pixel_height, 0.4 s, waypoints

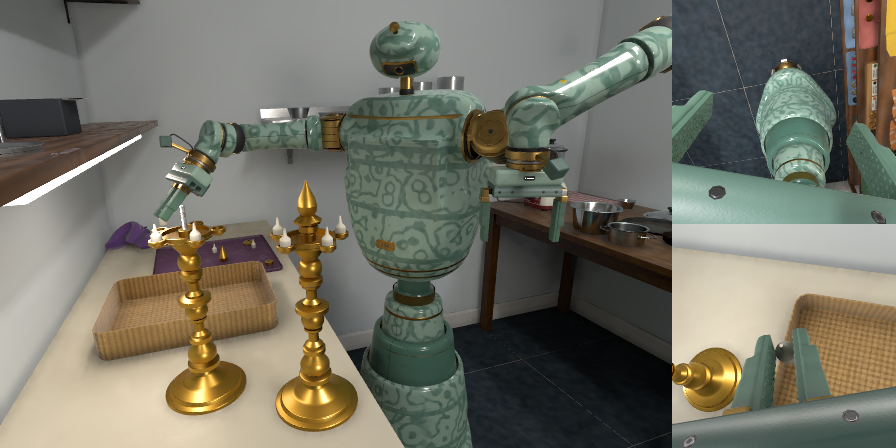R -382 223 867, -52 71 -48, -68 0 74, 16. L 323 239 711, 0 100 1, -99 0 11, 110. Base. Camera 523, -1 28 96, 100 3 0

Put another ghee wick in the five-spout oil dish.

R156194369499477501497 L518233284500500500500 B500500500
